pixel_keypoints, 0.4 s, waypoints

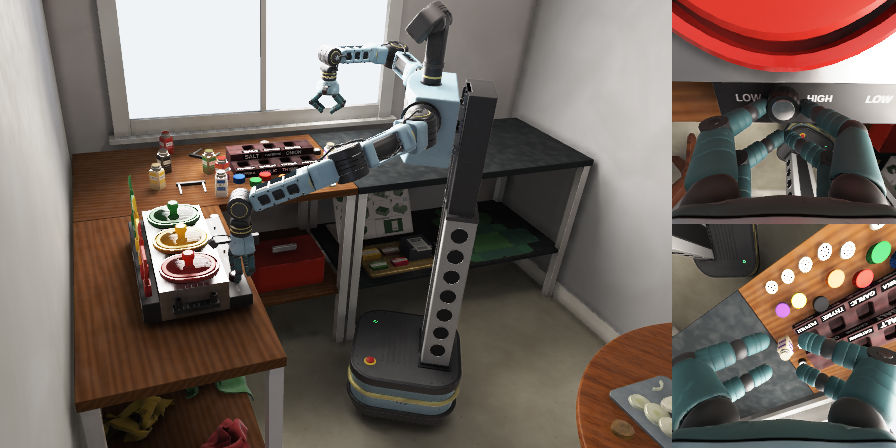R -34 -420 2222, -5 87 49, -99 -12 11, 24, tips 19 -20 109, 19 20 109, -19 20 109, -19 -20 109. L -266 139 1645, -6 87 49, -37 -48 80, 27, tips 19 21 130, 19 -22 131, -19 -5 126, -19 5 126. Base. Camera 1013, 6 -87 -49

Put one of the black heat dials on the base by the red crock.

R492288500t500499500i500501500m500501500r500500500 L405517499405566496407576503t500480492i500533485m500515491r500486492 B500500500
